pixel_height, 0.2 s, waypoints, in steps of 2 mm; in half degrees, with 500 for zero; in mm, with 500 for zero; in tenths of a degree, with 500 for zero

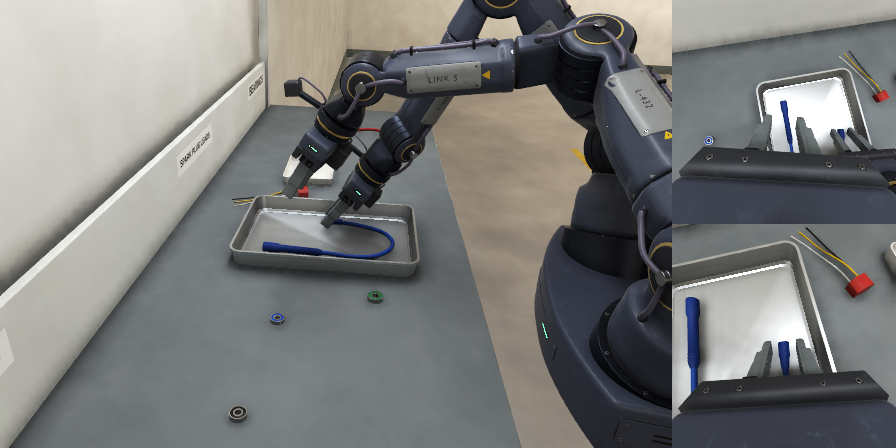R 7 488 997, -57 81 12, 21 0 98, 34. L -55 361 855, -47 86 17, 35 0 94, 34. Base. Camera 1358, 2 45 89, 100 -4 0

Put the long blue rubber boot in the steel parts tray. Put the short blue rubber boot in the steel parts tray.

R331210442 B500500500
